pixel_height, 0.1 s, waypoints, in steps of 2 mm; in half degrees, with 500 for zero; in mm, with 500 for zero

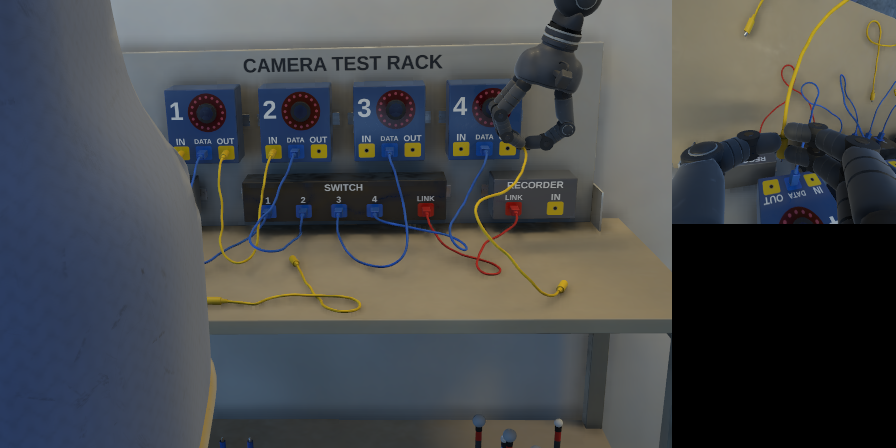R 313 289 1339, -27 95 13, -96 -27 -2, 3, tips 0 -15 160, 15 9 160, -15 11 162. Camera 1294, -1 30 95, 100 3 0

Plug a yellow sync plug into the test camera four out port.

R515150494501501498497t500520487i500486491m500482489
